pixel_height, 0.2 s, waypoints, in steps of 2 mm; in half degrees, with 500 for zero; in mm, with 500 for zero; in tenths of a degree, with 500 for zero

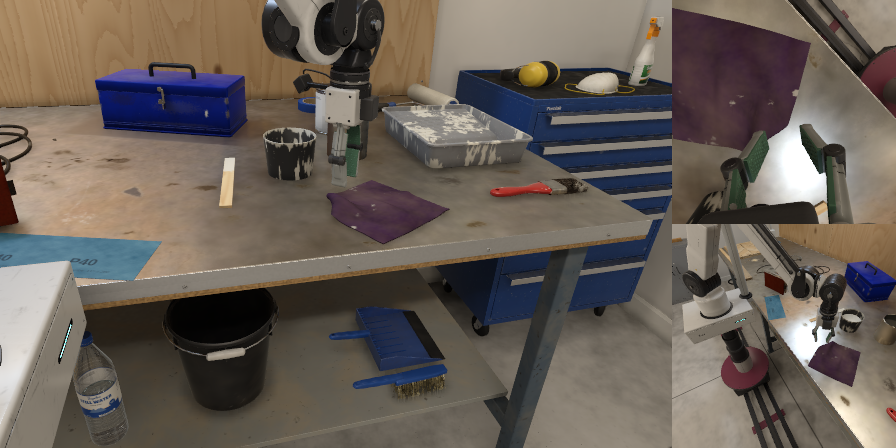R 27 320 785, 0 100 0, -40 0 -92, 39. Base. Camera 1290, 2 47 88, 100 -3 0

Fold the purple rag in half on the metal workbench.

R347184476500511500500 B500500500
